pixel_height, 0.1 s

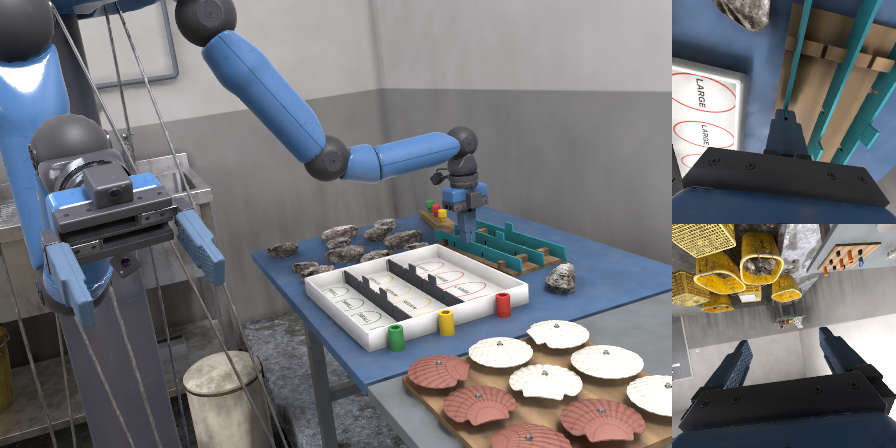R -166 155 456, 50 43 -75, 83 0 56, 94. L 254 450 1388, 0 100 0, 91 0 41, 3. Base. Camera 501, -3 26 96, 99 13 0

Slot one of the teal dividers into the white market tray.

R151283347 L466225078500498499497 B500500500
